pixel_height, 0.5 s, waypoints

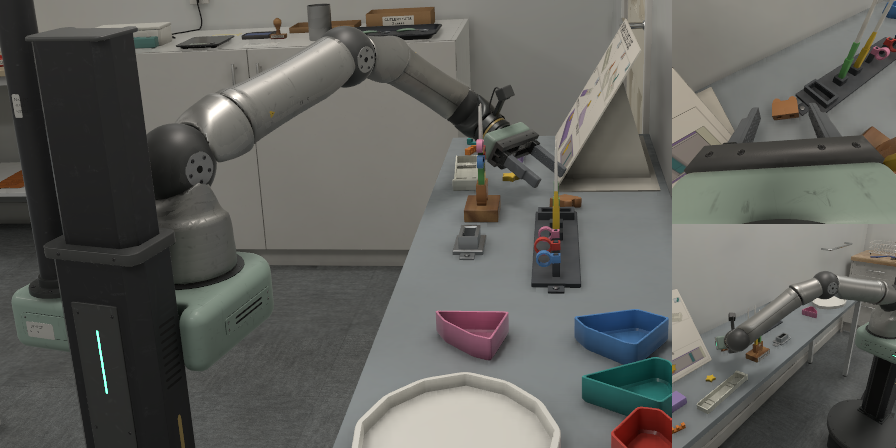R 347 525 1789, 61 49 -63, -71 0 -70, 70. Base. Camera 582, -2 31 95, 100 7 0

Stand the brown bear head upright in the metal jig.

R557195021500500500500 B500500500
